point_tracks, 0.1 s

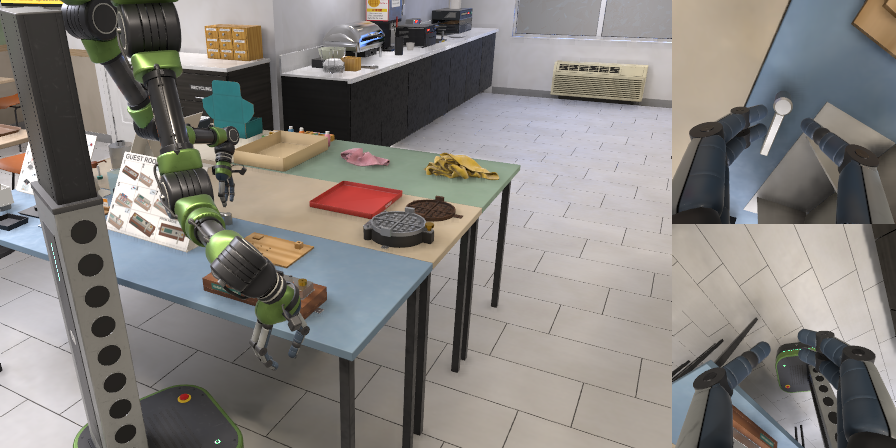R -106 257 1158, 3 92 40, -83 25 -51, 30, tips 0 -24 146, 12 23 147, -12 23 146. L -412 -90 2229, 2 91 40, -11 40 -91, 36, tips 0 27 146, 12 -26 147, -12 -26 146. Base. Camera 902, -2 -92 -40
0: (277.1, 301.2, 1.110)
1: (292.0, 349.7, 1.170)
2: (269.7, 358.9, 1.145)
3: (0.000, -0.024, 0.146)
4: (0.012, 0.023, 0.147)
5: (-0.012, 0.023, 0.146)
10: (222.5, 168.8, 2.180)
11: (223.4, 201.9, 2.203)
12: (227.6, 196.4, 2.254)
13: (0.000, 0.027, 0.146)
14: (0.012, -0.026, 0.147)
15: (-0.012, -0.026, 0.146)
base: (0.000, 0.000, 0.000)

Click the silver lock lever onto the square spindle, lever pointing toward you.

0: (277.0, 301.3, 1.110)
1: (292.1, 349.7, 1.170)
2: (269.6, 358.9, 1.145)
4: (0.012, 0.024, 0.147)
10: (222.8, 175.5, 2.191)
11: (223.7, 208.4, 2.214)
12: (228.0, 202.9, 2.265)
13: (0.000, 0.027, 0.145)
